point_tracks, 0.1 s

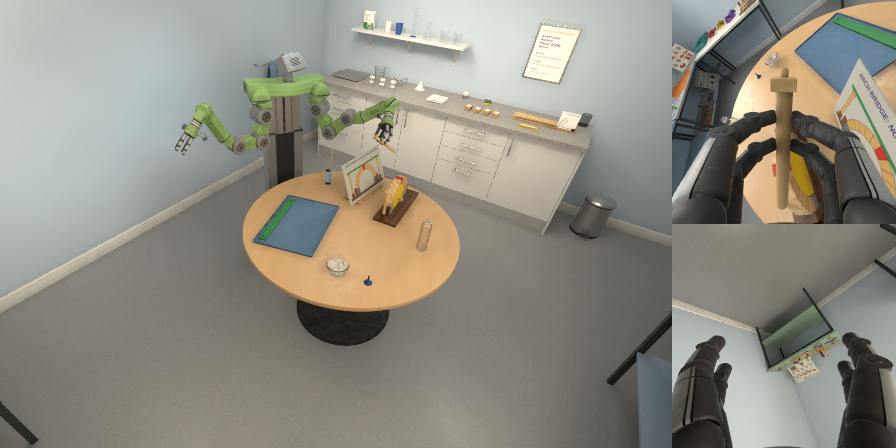R -857 -409 2014, -53 84 2, 39 27 -88, 126, tips 18 -74 147, 18 74 147, -18 74 147, -18 -74 147. L 271 -492 2168, -28 93 -22, -63 0 77, 11, tips 18 13 145, 18 -14 145, -18 -14 146, -18 13 145. Base. Camera 1332, 6 -79 -61
0: (190.8, 130.1, 2.012)
1: (179.0, 147.5, 2.078)
2: (179.5, 149.9, 1.950)
3: (0.018, -0.074, 0.147)
4: (0.018, 0.074, 0.147)
5: (-0.018, 0.074, 0.147)
6: (-0.018, -0.074, 0.147)
10: (385.7, 122.3, 2.195)
11: (378.8, 140.4, 2.180)
12: (382.6, 139.5, 2.156)
13: (0.018, 0.013, 0.145)
14: (0.018, -0.014, 0.145)
15: (-0.018, -0.014, 0.146)
16: (-0.018, 0.013, 0.145)
base: (0.000, 0.000, 0.000)

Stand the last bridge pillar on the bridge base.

0: (190.7, 130.1, 2.012)
1: (179.0, 147.5, 2.078)
2: (179.5, 149.9, 1.950)
10: (388.8, 122.7, 2.239)
11: (383.5, 139.7, 2.208)
12: (386.4, 139.1, 2.195)
13: (0.018, -0.015, 0.129)
14: (0.018, 0.027, 0.118)
15: (-0.018, 0.027, 0.118)
16: (-0.018, -0.025, 0.121)
